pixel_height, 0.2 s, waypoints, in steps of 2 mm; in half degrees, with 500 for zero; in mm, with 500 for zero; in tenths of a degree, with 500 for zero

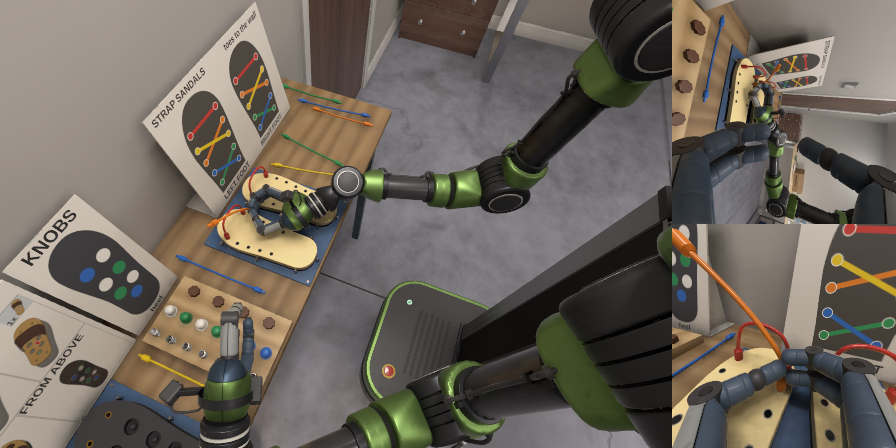R -181 703 432, -98 17 13, 10 -20 98, 0, tips 0 -6 130, 12 6 131, -12 8 131. L -130 535 146, -6 27 96, 6 -96 27, 27, tips 0 22 129, 12 -21 131, -12 -21 131. Base. Camera 1586, 3 87 49, 100 -3 0

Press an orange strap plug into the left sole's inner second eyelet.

R250211435500500499501t500508494i500492496m500493496 L238310525499500501501t500500500i500500500m500500500 B500500500
